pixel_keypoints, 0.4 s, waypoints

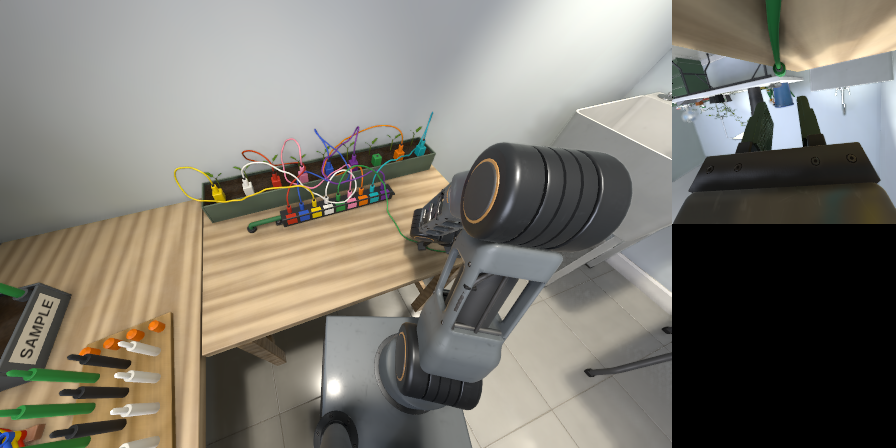R 388 56 634, 87 28 41, -2 -80 60, 32. Base. Head 1 53. Camera 603, 0 -60 -80

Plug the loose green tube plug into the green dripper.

R610516538640543537634524527 B500500500
